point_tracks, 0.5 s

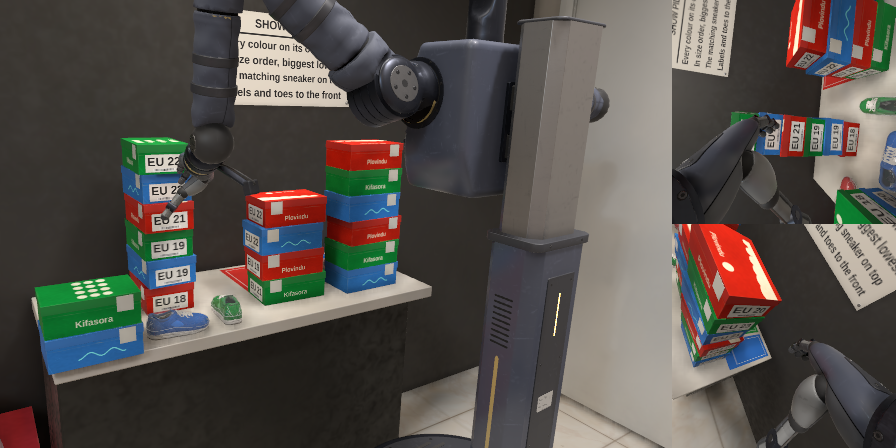R 272 -212 1531, 1 94 34, -93 -12 36, 96, tips 15 -25 116, 21 118 116, 4 120 117, -12 119 113, -27 112 96. L -319 -41 1088, -66 66 35, -9 39 -91, 96, tips 15 25 116, 21 -119 116, 4 -119 117, -13 -120 114, -28 -115 94. Base. Camera 508, 4 -97 -23
0: (432.9, 105.6, 1.490)
1: (451.3, 149.9, 1.510)
2: (410.9, 147.0, 1.552)
3: (0.015, -0.025, 0.116)
4: (0.021, 0.118, 0.116)
5: (0.004, 0.120, 0.117)
6: (-0.012, 0.119, 0.113)
7: (-0.027, 0.112, 0.096)
10: (211.4, 160.9, 1.045)
11: (166.1, 213.7, 1.035)
12: (187.0, 193.0, 1.141)
13: (0.015, 0.025, 0.116)
14: (0.021, -0.119, 0.116)
15: (0.004, -0.119, 0.117)
16: (-0.013, -0.120, 0.114)
17: (-0.028, -0.115, 0.094)
base: (0.000, 0.000, 0.000)

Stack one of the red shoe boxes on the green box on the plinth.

0: (432.9, 105.6, 1.489)
1: (451.2, 149.9, 1.510)
2: (410.8, 147.0, 1.552)
4: (0.021, 0.119, 0.116)
7: (-0.028, 0.114, 0.094)
10: (236.9, 135.0, 1.069)
11: (192.1, 181.4, 1.093)
12: (225.2, 162.3, 1.187)
13: (0.015, 0.025, 0.115)
14: (0.021, -0.119, 0.117)
16: (-0.012, -0.119, 0.114)
17: (-0.028, -0.116, 0.093)
